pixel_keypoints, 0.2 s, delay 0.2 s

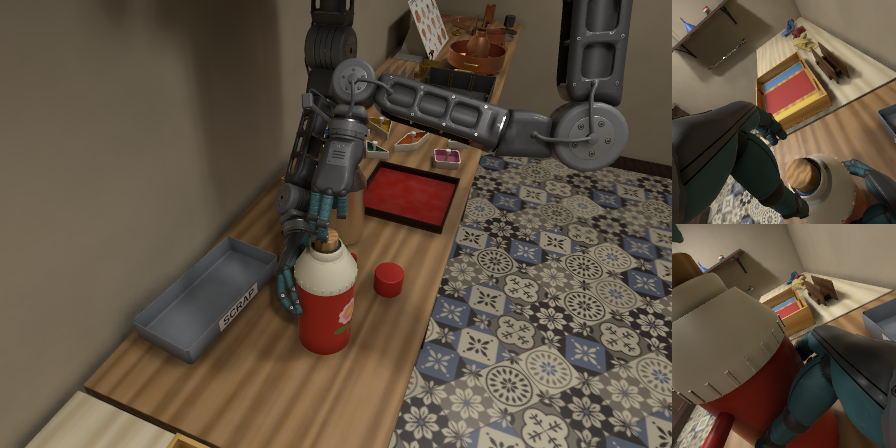R -37 140 929, 62 77 -17, -70 43 -57, 96, tips 15 -14 122, 21 103 125, 4 101 126, -12 97 122. L -15 -10 796, -3 78 63, 25 -60 76, 81, tips 15 1 125, 23 -95 125, 6 -95 125, -10 -40 66. Base. Camera 802, 3 -78 -63

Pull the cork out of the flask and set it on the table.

R445533500500583498461624503t497547501i500470504m500477500r500492501 L492405505497473500483520509t500496500i500505500m500505500r500500500 B500500500
